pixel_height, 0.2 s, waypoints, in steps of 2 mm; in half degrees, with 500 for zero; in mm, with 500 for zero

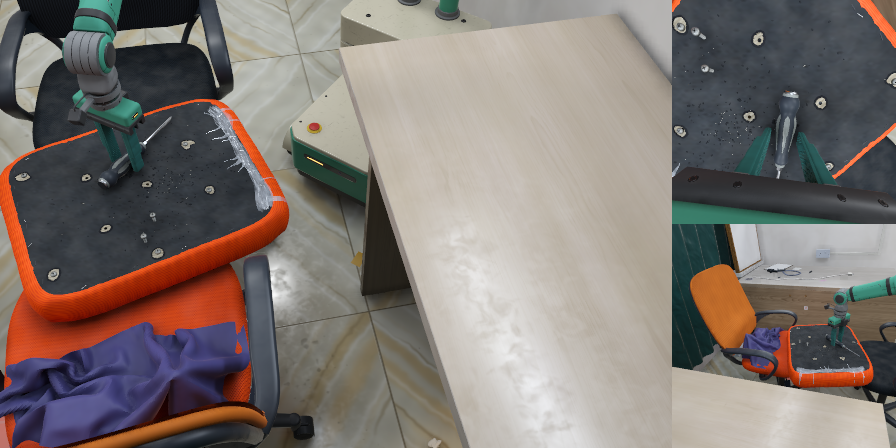R -434 1026 959, 0 100 0, -89 0 45, 48. Camera 1684, 1 79 61, 100 -1 0

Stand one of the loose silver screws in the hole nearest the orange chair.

R124154338500500500500
